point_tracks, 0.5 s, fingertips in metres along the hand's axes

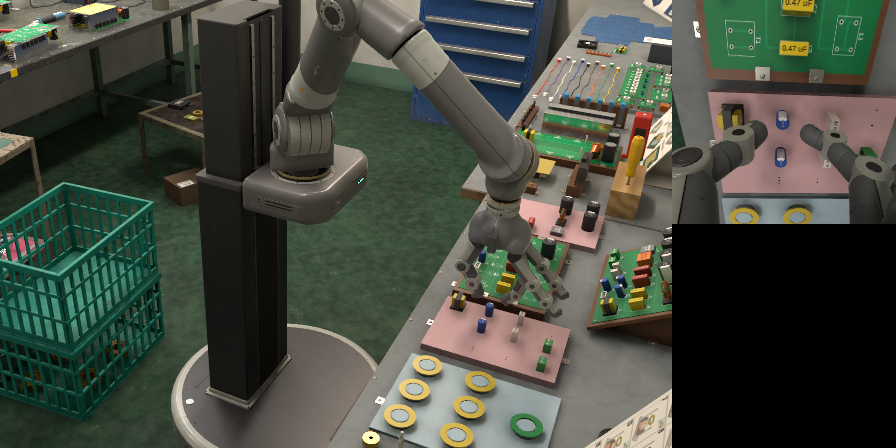R 300 129 1442, 0 88 48, 91 20 -37, 32, tips 0 -29 176, 30 124 157, 0 27 178, -30 122 159. Base. Camera 881, 3 -87 -49
0: (498.4, 236.0, 1.384)
1: (478.3, 287.2, 1.451)
2: (505.3, 293.6, 1.432)
3 thumb: (0.000, -0.029, 0.176)
4 index: (0.030, 0.124, 0.157)
5 middle: (0.000, 0.027, 0.178)
6 ring: (-0.030, 0.122, 0.159)
base: (0.000, 0.000, 0.000)

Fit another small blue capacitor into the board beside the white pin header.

0: (497.2, 244.9, 1.393)
1: (479.6, 296.0, 1.459)
2: (501.9, 301.4, 1.443)
3 thumb: (0.000, -0.026, 0.176)
5 middle: (0.000, 0.023, 0.178)
6 ring: (-0.030, 0.125, 0.157)
